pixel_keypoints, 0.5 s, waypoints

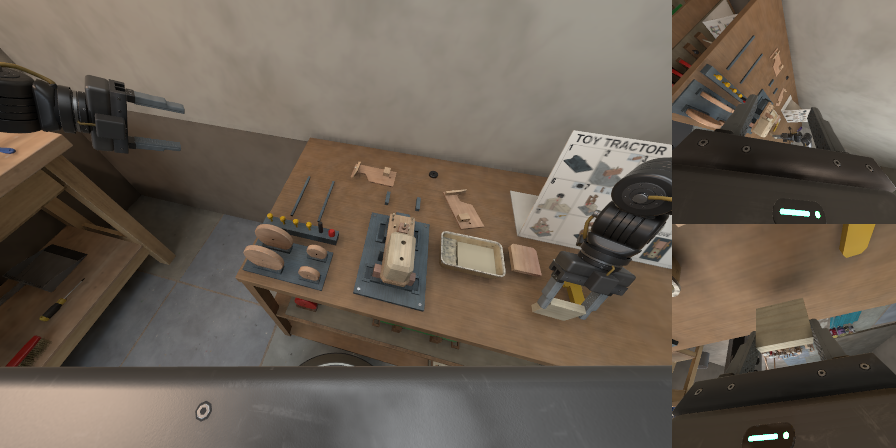R 501 183 543, -16 88 44, 96 25 -16, 67. L -318 -190 486, 75 -7 66, 44 -70 -56, 71. Base. Head 0 55. Camera 1411, 0 -57 -82

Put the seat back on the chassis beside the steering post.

R703510487638545488662576523 L254334500 B500500500
